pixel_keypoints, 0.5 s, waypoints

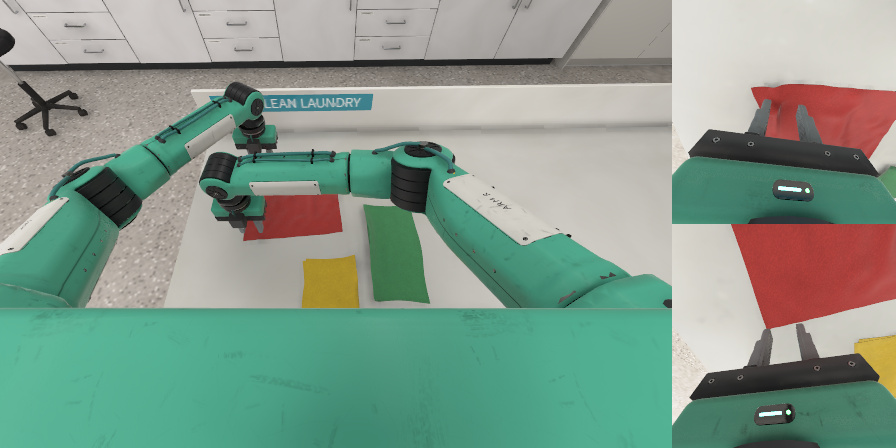R -220 9 728, 0 49 87, 100 -2 0, 36. L -220 -190 852, -1 50 86, 100 -2 2, 38. Base. Head 0 60. Camera 1492, 0 -49 -87

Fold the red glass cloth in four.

R450463522445502519469502519 L454361504469407504450408504 B500500500 E500499
